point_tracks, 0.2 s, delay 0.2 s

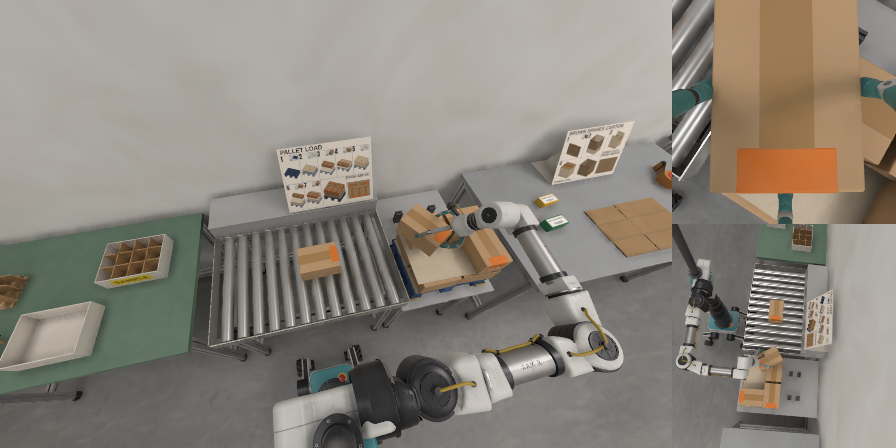R 387 39 984, -30 22 93, 94 -11 33, 123, tips 0 -69 200, 63 37 200, -52 32 200. Base. Head -12 57. Camera 1066, -1 -54 -84
0: (453.5, 226.3, 0.873)
1: (416.5, 234.9, 0.961)
2: (445.2, 230.4, 1.008)
3: (0.000, -0.069, 0.200)
4: (0.063, 0.037, 0.200)
5: (-0.052, 0.032, 0.200)
base: (0.000, 0.000, 0.000)
head: (-0.209, 0.993)

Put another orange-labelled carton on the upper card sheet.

0: (483.7, 245.5, 0.829)
1: (445.6, 243.5, 0.940)
2: (475.9, 251.0, 0.953)
3: (0.000, -0.034, 0.199)
4: (0.017, 0.006, 0.196)
5: (-0.008, 0.006, 0.192)
